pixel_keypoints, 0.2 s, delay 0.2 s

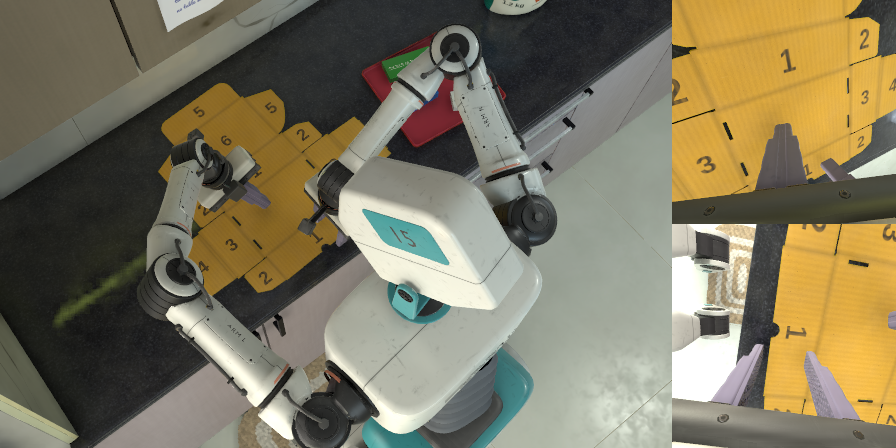R -10 8 1721, -6 32 95, -65 -73 21, 56. L -153 -48 1735, 42 28 86, 73 -67 -14, 0. Base. Camera 1619, 0 -39 -92

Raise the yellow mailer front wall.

R497475500 L398449521430469520424479520 B500500500
